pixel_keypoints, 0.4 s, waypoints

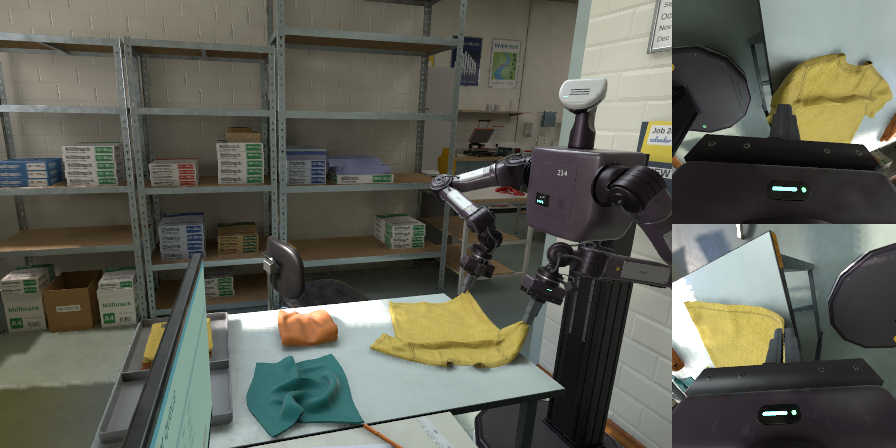R 470 239 1536, -34 92 20, 94 32 16, 3. L 556 276 1228, -35 92 20, -94 -32 -15, 0. Base. Camera 662, 2 -97 -24

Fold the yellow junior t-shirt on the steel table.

R635548500619594501628596501 L689571496670627497679630497 B500500500
